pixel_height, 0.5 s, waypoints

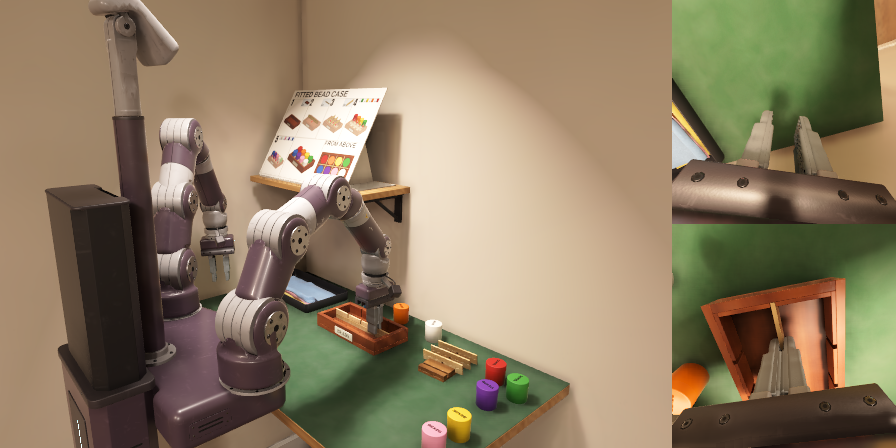R 98 578 1195, 0 100 0, -77 0 -64, 3. L -348 511 1409, 4 100 0, -99 4 -16, 27. Base. Camera 613, 0 24 97, 100 0 0

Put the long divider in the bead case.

R373327034500500500513 L220275102500500500500 B500500500
